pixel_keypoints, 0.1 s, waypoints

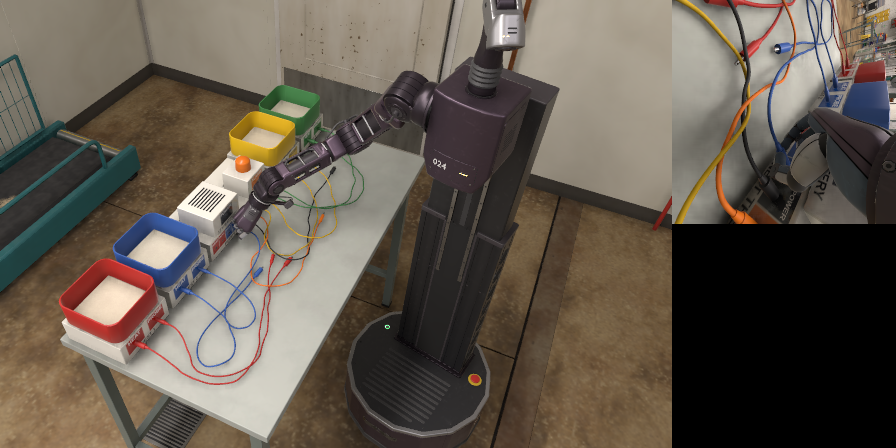R -276 17 1723, -41 30 86, -41 78 -47, 1, tips 16 29 91, 16 47 92, 5 38 52, -9 37 46, -18 35 42. Base. Camera 1262, 4 -71 -70

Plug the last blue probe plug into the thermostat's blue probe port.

R417487501407501501404509501t501523484i504480484m500500500r500500500l500500499 B500500500
